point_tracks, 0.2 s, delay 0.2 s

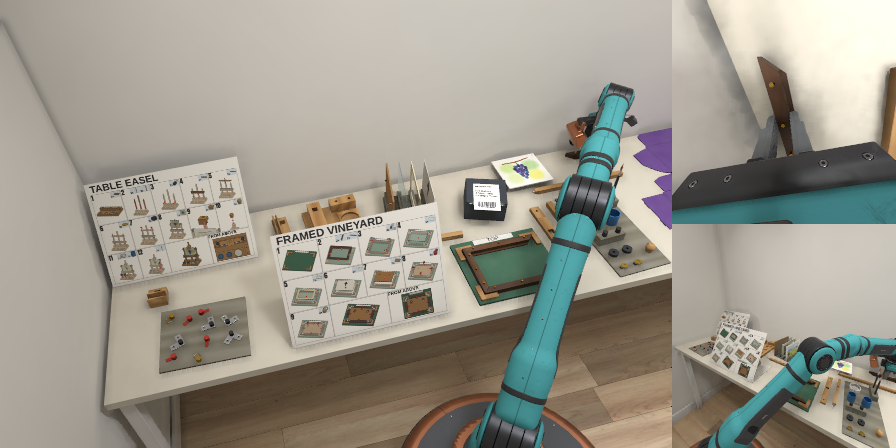R 852 -249 1889, 3 57 82, 20 80 -57, 18. Base. Camera 2008, -6 -71 -70
0: (602.8, 122.8, 1.791)
1: (587.2, 144.5, 1.900)
2: (592.4, 152.7, 1.878)
base: (0.000, 0.000, 0.000)

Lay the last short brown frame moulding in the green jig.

0: (604.4, 117.1, 1.774)
1: (589.9, 141.3, 1.877)
2: (592.6, 145.7, 1.866)
